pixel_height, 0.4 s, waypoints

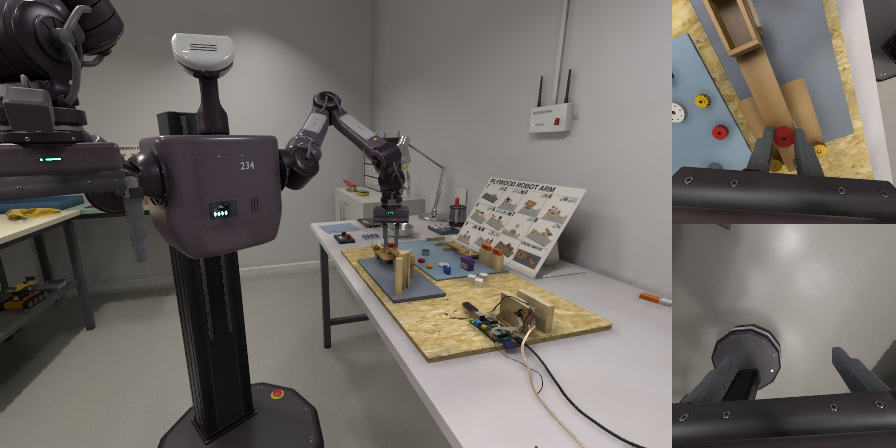R -275 111 321, 0 100 0, -73 0 -68, 110. L 173 317 1039, 0 100 0, -97 0 23, 23. Base. Camera 410, -1 23 97, 100 3 0

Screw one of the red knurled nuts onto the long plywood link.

R072263298 L390242092500532500515 B500500500
